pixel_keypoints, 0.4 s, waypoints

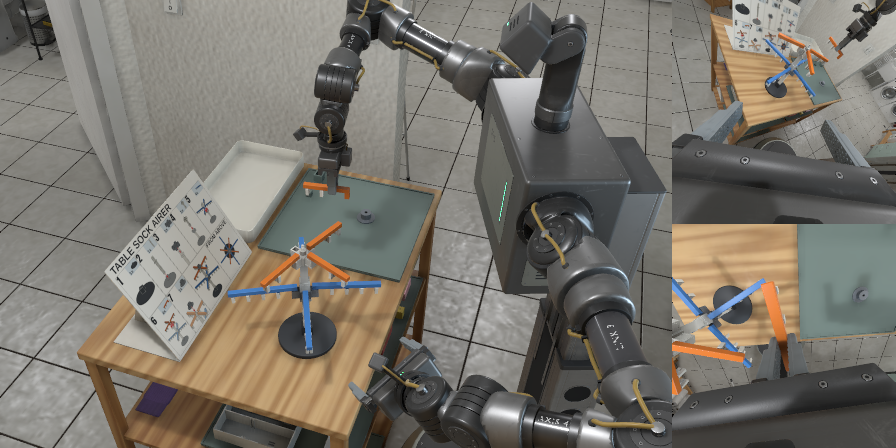R -8 -90 1704, 1 76 65, 20 -63 75, 12. L 79 249 1216, -34 -11 93, 76 -62 20, 110. Base. Camera 1368, -1 -76 -65

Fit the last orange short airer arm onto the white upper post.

R480412450479477456483470449 L574744500 B500500500
